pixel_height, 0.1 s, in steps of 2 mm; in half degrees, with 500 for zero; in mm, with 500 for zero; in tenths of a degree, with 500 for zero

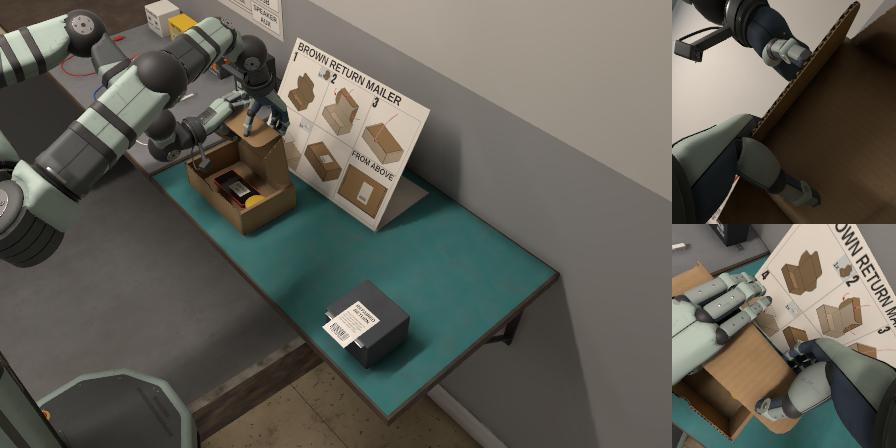R -161 809 1072, -32 91 -27, 69 42 60, 56, tips 12 4 104, 18 72 105, 3 73 105, -11 73 103. L -203 835 1153, 62 56 54, -42 83 -37, 81, tips 12 10 103, 17 -88 104, 3 -90 105, -11 -90 102. Base. Camera 1868, 0 72 70, 100 -1 0

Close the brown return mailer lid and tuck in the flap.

R260132528500500500486t501505501m500500500r500500500 L239116522497501503500t500500500i500501501m501500500r500500500 B500500500
